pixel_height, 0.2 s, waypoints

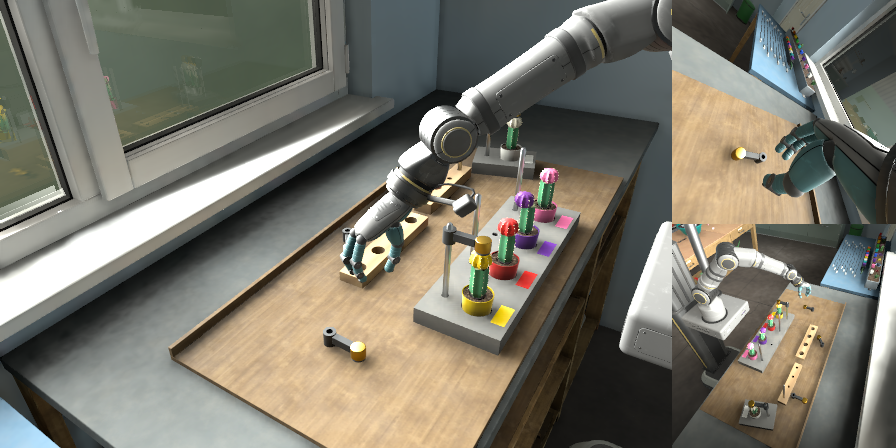R 34 466 645, -2 100 6, -95 0 -31, 31, tips 13 18 105, 20 61 106, 5 61 106. Base. Camera 615, -3 52 86, 100 5 0

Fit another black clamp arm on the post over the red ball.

R357283128497478500502t500499500i500501500m500500500 B500500500
